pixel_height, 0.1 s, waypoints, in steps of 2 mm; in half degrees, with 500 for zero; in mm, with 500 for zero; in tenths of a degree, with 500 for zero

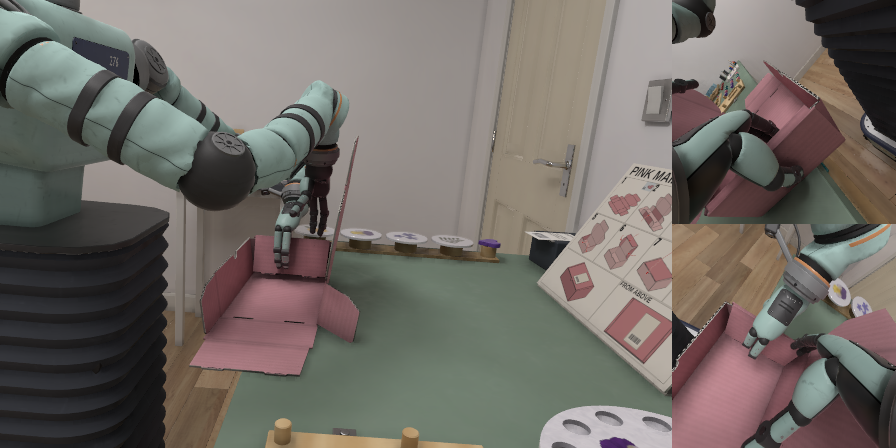R -40 196 861, -18 91 -38, 27 42 87, 81, tips 13 -25 95, 18 103 96, 3 104 97. L -79 283 931, 0 100 -4, 7 4 100, 25, tips 13 -22 104, 17 -59 105, 4 -60 104. Base. Camera 1117, 2 21 98, 100 -8 0

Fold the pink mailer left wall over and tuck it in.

R304225460500499500500t501500500m500500500 L283260416504497500483t503471488i500521492m500511496 B500500500
